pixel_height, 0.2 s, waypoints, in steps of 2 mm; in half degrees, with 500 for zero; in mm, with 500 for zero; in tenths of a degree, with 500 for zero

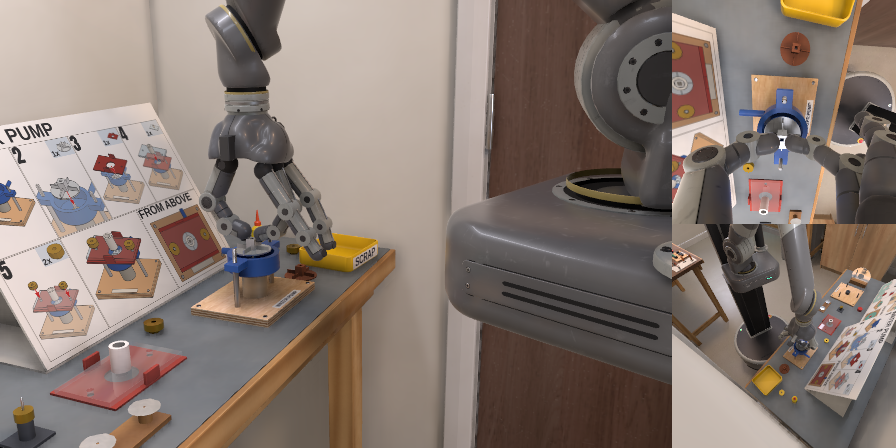R -119 275 909, 0 100 0, 93 0 -38, 5, tips 0 -17 159, 30 99 173, 0 11 161, -30 110 169. Base. Camera 1192, 0 27 96, 100 1 0

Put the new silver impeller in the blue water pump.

R254242455500500500495t500504498i500500500m500494497r500501499 B500500500
